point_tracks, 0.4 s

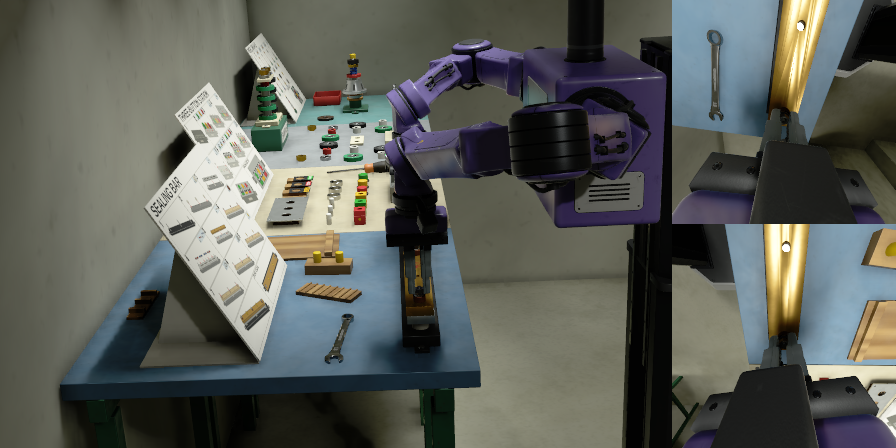R 154 -39 1890, 6 95 31, -99 10 -13, 12. L 132 96 1481, 7 95 31, 100 -5 -8, 12. Base. Camera 655, -6 -95 -31
0: (408.8, 146.4, 1.853)
1: (418.5, 203.1, 1.892)
2: (403.1, 204.7, 1.888)
10: (414.7, 211.4, 1.444)
11: (428.0, 282.7, 1.480)
12: (407.8, 283.5, 1.483)
base: (0.000, 0.000, 0.000)

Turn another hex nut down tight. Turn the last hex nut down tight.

0: (408.3, 146.6, 1.852)
1: (415.7, 205.2, 1.880)
2: (405.1, 202.9, 1.900)
10: (414.8, 211.2, 1.445)
11: (423.2, 285.5, 1.470)
12: (412.7, 280.6, 1.493)
